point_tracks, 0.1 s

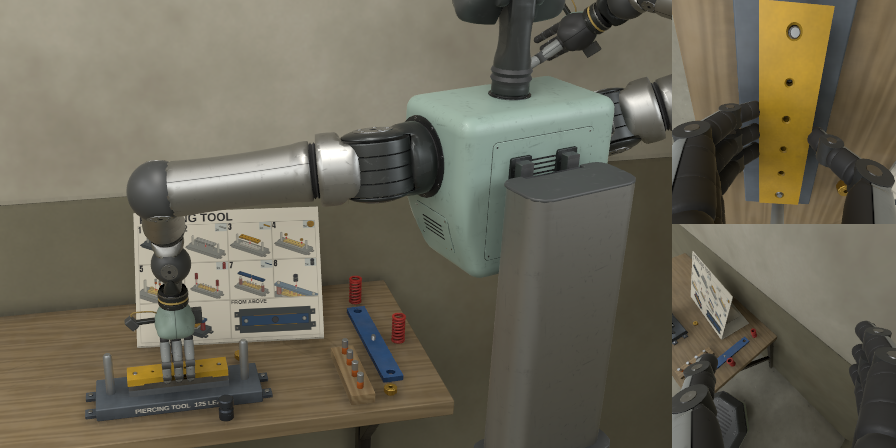R 418 -350 1963, -63 37 68, 51 -47 72, 126, tips 0 -75 145, 23 74 147, 0 74 147, -23 74 147. L -320 290 1886, -1 91 40, -22 -40 89, 42, tips 0 31 144, 23 -29 146, 0 -28 146, -23 -28 147. Base. Camera 1106, 1 -91 -41
0: (579.6, 28.0, 1.882)
1: (520.7, 69.0, 1.910)
2: (545.3, 45.6, 2.016)
3: (0.000, -0.075, 0.145)
4: (0.023, 0.074, 0.147)
5: (0.000, 0.074, 0.147)
6: (-0.023, 0.074, 0.147)
10: (173.4, 314.5, 1.837)
11: (175.9, 358.4, 1.913)
12: (177.9, 374.6, 1.858)
13: (0.000, 0.031, 0.144)
14: (0.023, -0.029, 0.146)
15: (0.000, -0.028, 0.146)
16: (-0.023, -0.028, 0.147)
base: (0.000, 0.000, 0.000)

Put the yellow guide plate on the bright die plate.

0: (580.1, 28.1, 1.881)
1: (521.1, 69.0, 1.910)
2: (545.7, 45.6, 2.016)
10: (174.0, 315.6, 1.837)
11: (176.6, 361.3, 1.907)
12: (178.1, 373.8, 1.865)
13: (0.000, -0.002, 0.131)
14: (0.023, -0.010, 0.141)
15: (0.000, -0.010, 0.141)
16: (-0.023, -0.009, 0.141)
